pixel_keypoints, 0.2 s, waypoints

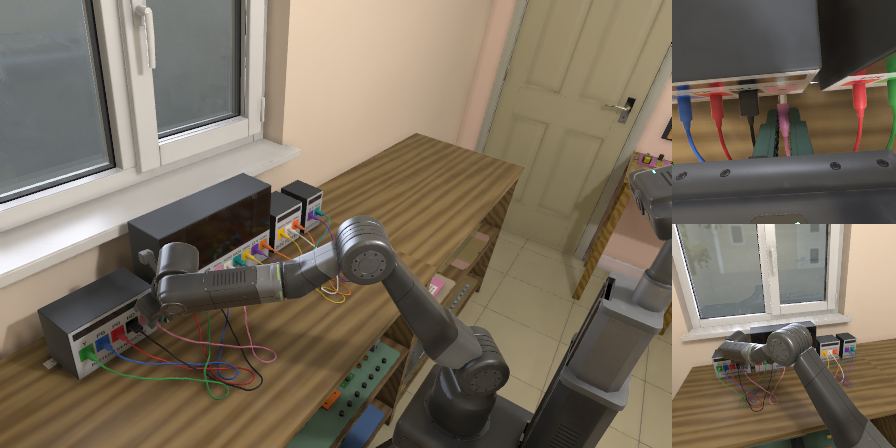R -410 219 1061, -45 61 65, 55 -38 74, 10. Base. Camera 851, 11 -85 -52

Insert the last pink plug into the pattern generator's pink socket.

R330601501315645504323638497 B500500500
